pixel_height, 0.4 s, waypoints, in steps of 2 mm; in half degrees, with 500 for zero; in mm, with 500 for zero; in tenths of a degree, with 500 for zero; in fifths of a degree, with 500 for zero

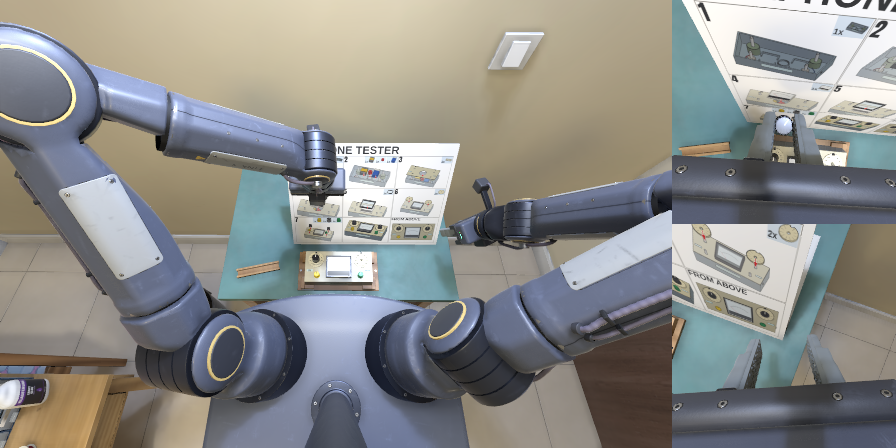R 304 660 323, -18 91 38, 91 0 41, 47. L -42 573 370, -4 95 30, 100 4 1, 18. Base. Head 0 63. Camera 1563, 0 89 45, 100 0 0

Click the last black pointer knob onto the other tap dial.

R453227452 L356245445512452500482 B500500500
